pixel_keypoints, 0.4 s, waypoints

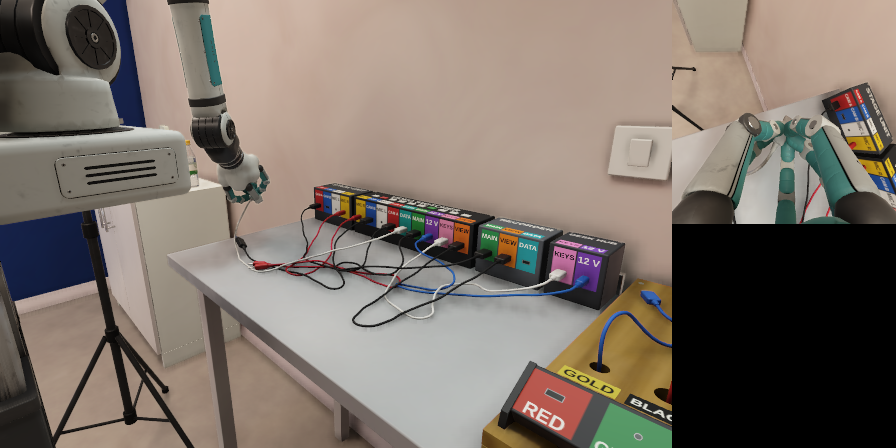R -214 -81 1044, 13 43 89, 91 30 -28, 11, tips 0 -12 144, 10 -3 143, 6 9 143, -6 17 145, -16 -11 145. Base. Camera 350, -3 -96 -29

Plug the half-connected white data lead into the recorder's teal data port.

R404392472405433471414435479t500502498i496501497m498497498r501490496l506508496 B500500500
